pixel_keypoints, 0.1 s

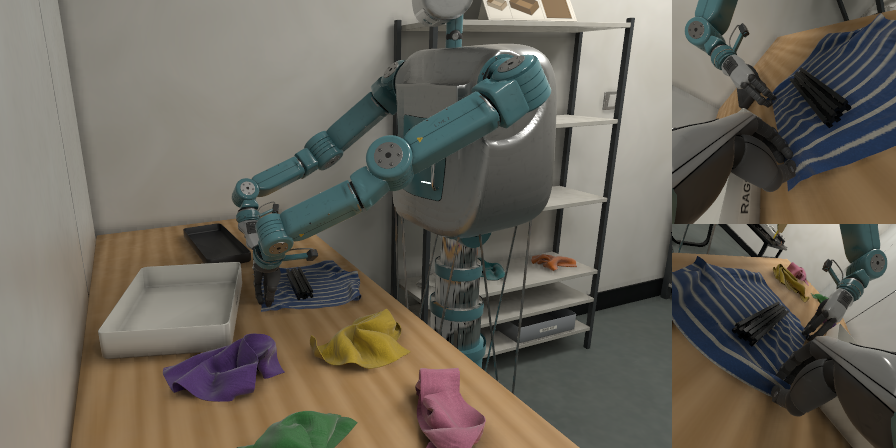R -207 129 1403, 1 96 28, 28 26 -92, 8, tips 16 40 121, 21 60 123, 4 65 123. L -162 183 1218, -4 96 26, 38 26 -89, 6, tips 17 -41 120, 21 -60 123, 4 -65 123. Base. Camera 532, -2 -96 -29

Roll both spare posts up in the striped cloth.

R421506500422566503424573497t499493503i500504502m500500501 L431542500432619497429610503t499507503i500497502m500500501 B500500500
